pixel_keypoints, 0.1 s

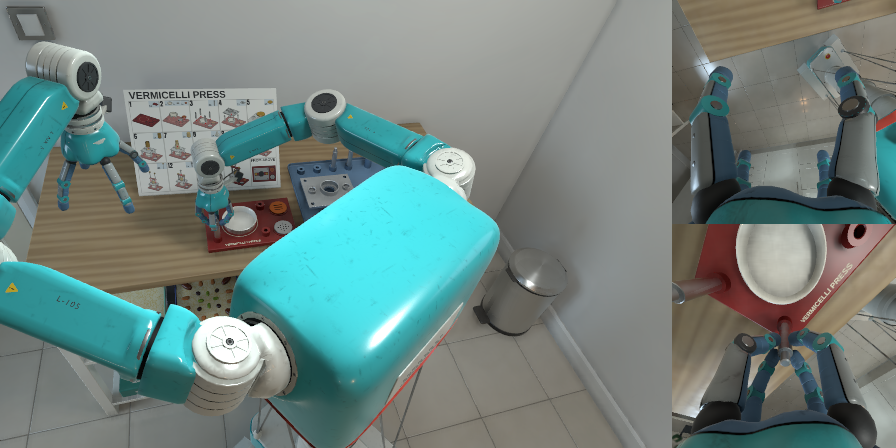R -317 -7 1162, -11 67 73, 10 74 -67, 16, tips 0 -14 124, 16 0 123, 0 16 123, -14 0 124. L -401 -69 770, -11 67 73, 67 -49 56, 126, tips 0 73 123, 73 0 123, 0 -73 123, -73 0 123. Base. Camera 973, 12 -67 -73

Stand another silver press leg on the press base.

R376429483381471489380491480t500493499i506500500m500507500r492500499 L250355500309414500229469500 B500500500
